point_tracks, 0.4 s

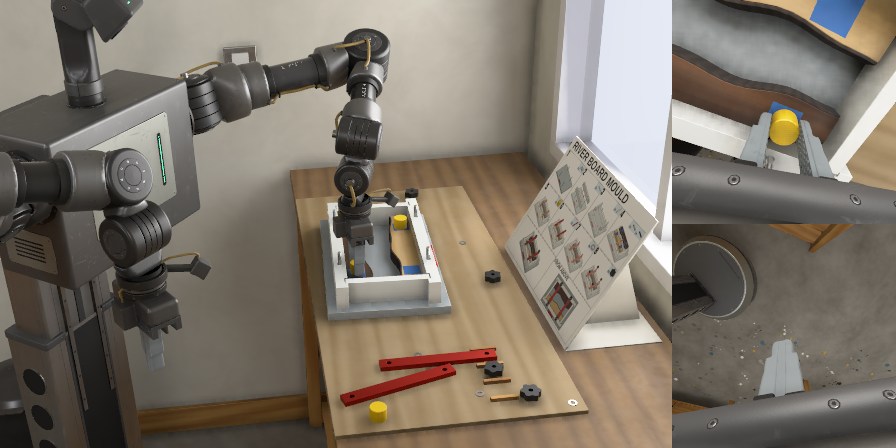R -262 197 1327, 3 89 46, 63 33 -70, 0. L 44 86 1921, 4 89 46, 23 44 -87, 29. Base. Camera 1904, -4 -89 -45
0: (143.0, 288.4, 1.273)
1: (150.4, 356.5, 1.334)
2: (157.2, 362.5, 1.320)
10: (354.3, 212.6, 1.866)
11: (358.9, 269.5, 1.900)
12: (353.1, 258.5, 1.942)
base: (0.000, 0.000, 0.000)

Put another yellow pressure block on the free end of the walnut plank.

0: (142.5, 288.4, 1.273)
1: (149.9, 356.4, 1.335)
2: (156.9, 362.6, 1.320)
10: (354.1, 213.2, 1.867)
11: (357.0, 266.8, 1.913)
12: (354.6, 262.2, 1.931)
